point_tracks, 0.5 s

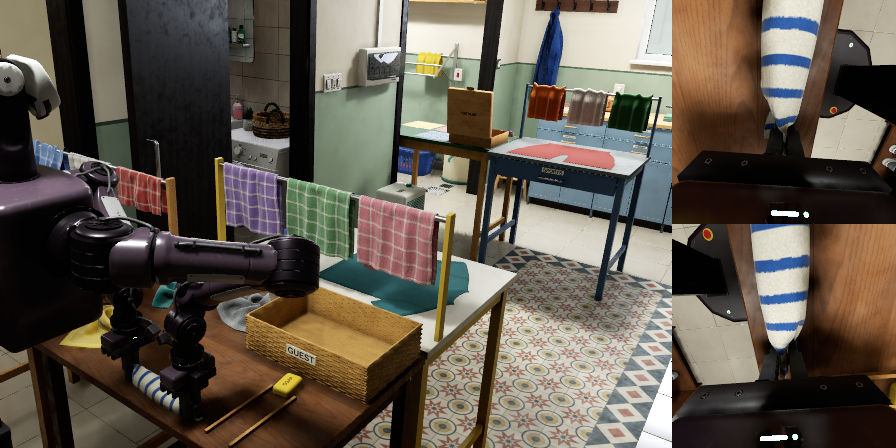R -309 401 1278, -3 94 34, 61 -26 75, 13. L -477 350 1399, -3 94 34, -60 26 -75, 4. Base. Camera 839, 3 -94 -34
0: (186.7, 362.5, 1.237)
1: (183.9, 414.8, 1.265)
2: (196.0, 407.2, 1.290)
10: (126.3, 328.0, 1.358)
11: (126.4, 375.4, 1.390)
12: (135.2, 370.9, 1.408)
base: (0.000, 0.000, 0.000)

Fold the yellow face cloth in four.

0: (186.9, 362.5, 1.236)
1: (179.6, 417.5, 1.256)
2: (200.3, 404.5, 1.298)
10: (126.2, 328.1, 1.357)
11: (120.3, 378.7, 1.378)
12: (140.9, 368.0, 1.420)
